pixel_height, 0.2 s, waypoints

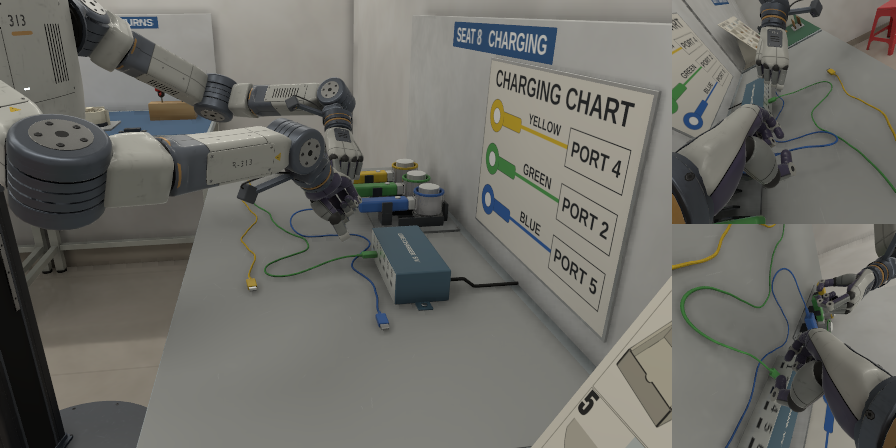R 19 369 855, 52 85 -5, -6 10 99, 13, tips 18 27 106, 17 67 107, 6 43 74, -10 40 65, -21 39 59. L -16 357 1060, -16 97 -17, -29 12 95, 10, tips 17 -29 106, 18 -65 107, 7 -44 74, -10 -41 66, -21 -39 60. Base. Camera 435, 0 38 93, 100 1 0

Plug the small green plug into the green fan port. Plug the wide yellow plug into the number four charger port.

R335233073501523499500t500500500i500500500m500500500r500500500l500500500 L319187079501472500501t500500500i500500500m500501500r500500500l500500500 B500500500
